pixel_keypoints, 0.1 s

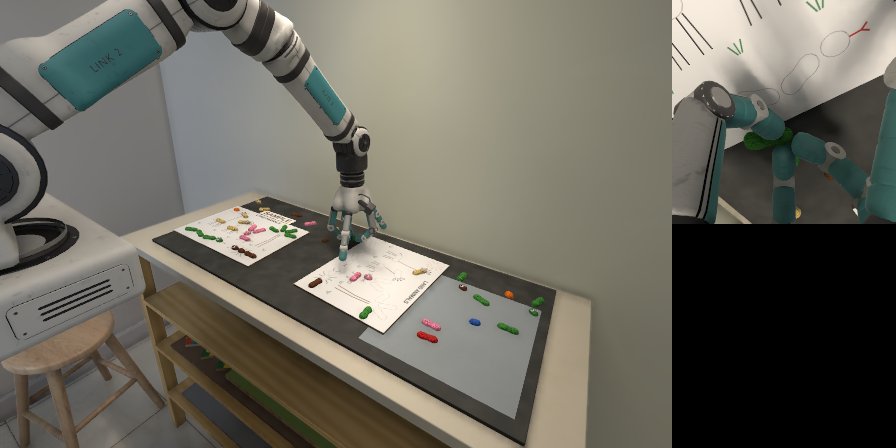R 46 41 884, 4 92 38, -83 -18 52, 12, tips 0 -13 133, 108 -35 133, 8 11 132, -9 12 133, -104 -34 136. Base. Camera 453, 3 -90 -43

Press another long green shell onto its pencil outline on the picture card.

R524465489528534490520530487t500501499i500500500m500500500r501498498l500500500 B500500500
